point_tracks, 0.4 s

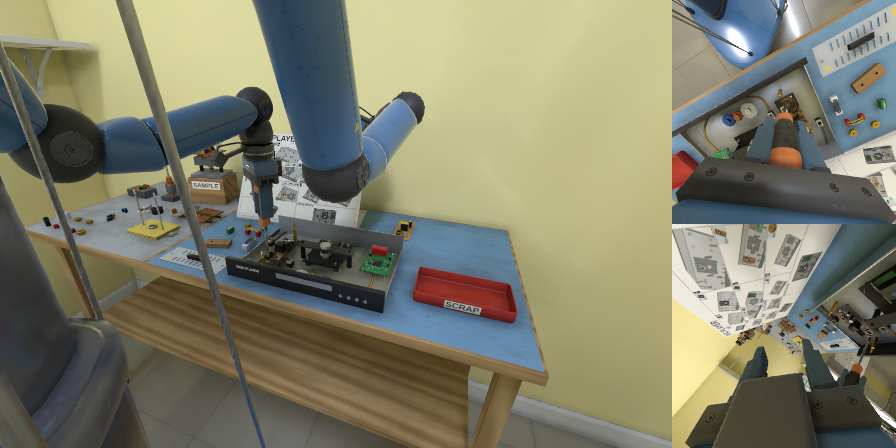R 5 -173 820, -68 35 64, 11 92 -39, 50. L -167 -32 709, -1 90 43, -52 -37 77, 30. Base. Camera 436, 1 -90 -43
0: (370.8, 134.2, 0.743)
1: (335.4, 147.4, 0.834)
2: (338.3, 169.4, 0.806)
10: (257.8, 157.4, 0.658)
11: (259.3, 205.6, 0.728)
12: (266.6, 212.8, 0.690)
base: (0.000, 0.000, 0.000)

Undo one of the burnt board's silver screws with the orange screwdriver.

0: (370.8, 134.2, 0.744)
1: (335.4, 147.5, 0.834)
2: (338.3, 169.4, 0.807)
10: (258.1, 158.4, 0.659)
11: (258.9, 209.6, 0.711)
12: (267.3, 210.1, 0.709)
